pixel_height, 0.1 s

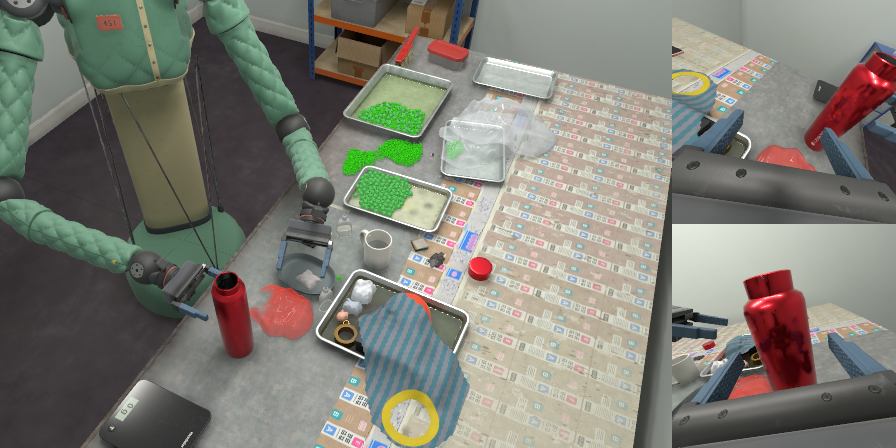R -278 1183 875, 91 3 -42, -42 -1 -91, 110. L -73 1167 955, -19 44 -88, -98 -4 19, 101. Camera 1376, 1 72 69, 100 -1 0

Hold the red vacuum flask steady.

R231302193500500500500 L322262213511485498500
